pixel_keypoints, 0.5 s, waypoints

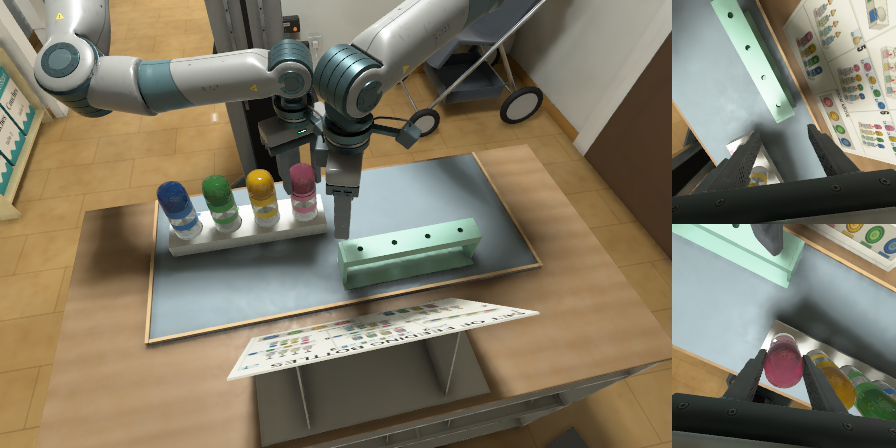R -72 -90 828, 0 60 80, -87 39 -29, 56. L 15 -20 687, -1 60 80, -11 80 -59, 76. Base. Camera 764, 1 -59 -80

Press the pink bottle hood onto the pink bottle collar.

R461369502478427500451442504 L509408500505515500510451500 B500500500
